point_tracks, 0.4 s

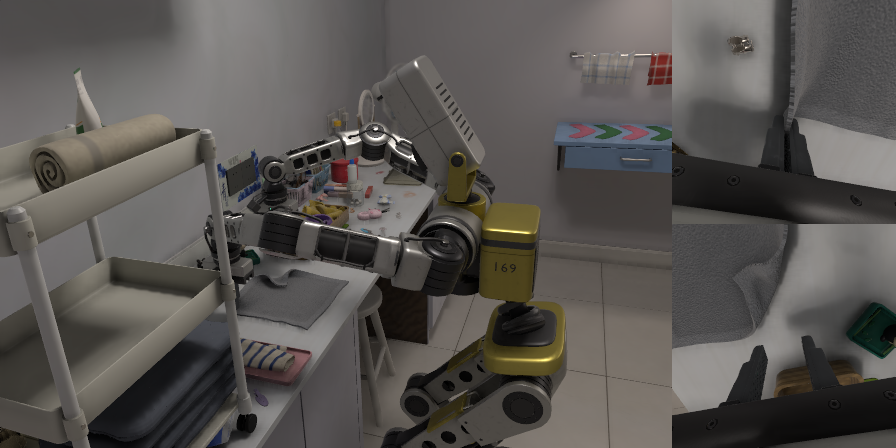R -155 50 1599, 6 93 37, -93 -9 36, 39. L -251 196 1423, 5 93 37, 93 9 -37, 3. Base. Camera 1492, -6 -93 -37
0: (274.3, 200.1, 1.555)
1: (288.3, 242.3, 1.589)
2: (269.0, 240.2, 1.610)
10: (226.1, 258.9, 1.378)
11: (236.2, 304.0, 1.419)
12: (228.2, 302.7, 1.427)
base: (0.000, 0.000, 0.000)

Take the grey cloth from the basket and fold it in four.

0: (274.6, 203.3, 1.546)
1: (287.5, 246.4, 1.576)
2: (270.2, 242.6, 1.606)
10: (226.1, 258.9, 1.378)
11: (235.8, 303.9, 1.419)
12: (228.7, 302.7, 1.427)
